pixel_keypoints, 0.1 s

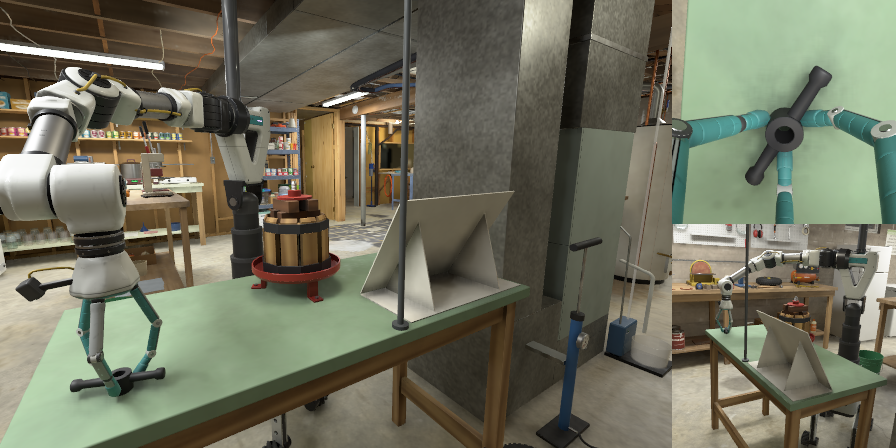R -336 241 513, 2 98 17, -25 -16 95, 30, tips 0 -22 200, 18 12 200, -18 11 200. Base. Camera 342, -1 -98 -18

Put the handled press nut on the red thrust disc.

R275621500281739515289719486t500512496i490493495m509494495 B500500500
